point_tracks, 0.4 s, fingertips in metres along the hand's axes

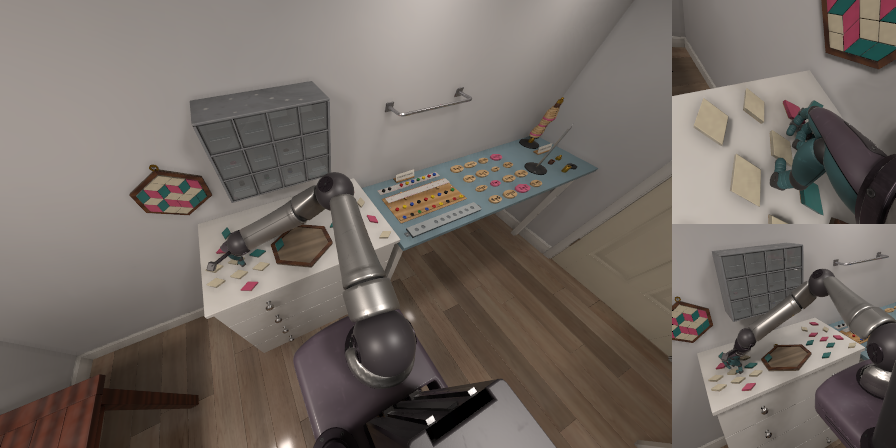R -397 144 896, 0 63 78, -79 -48 39, 24, tips 16 20 106, 16 74 107, 6 43 74, -10 40 66, -21 39 59. Base. Camera 796, 0 -63 -78
0: (224.1, 242.1, 0.803)
1: (239.0, 262.1, 0.887)
2: (232.2, 256.1, 0.904)
3 thumb: (0.016, 0.020, 0.106)
4 index: (0.016, 0.074, 0.107)
5 middle: (0.006, 0.043, 0.074)
6 ring: (-0.010, 0.040, 0.066)
7 little: (-0.021, 0.039, 0.059)
base: (0.000, 0.000, 0.000)

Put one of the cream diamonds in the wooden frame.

0: (224.5, 242.6, 0.806)
1: (238.6, 261.7, 0.893)
2: (233.3, 257.2, 0.906)
3 thumb: (0.017, 0.029, 0.107)
4 index: (0.017, 0.066, 0.108)
5 middle: (0.006, 0.043, 0.075)
6 ring: (-0.011, 0.040, 0.066)
7 little: (-0.021, 0.039, 0.060)
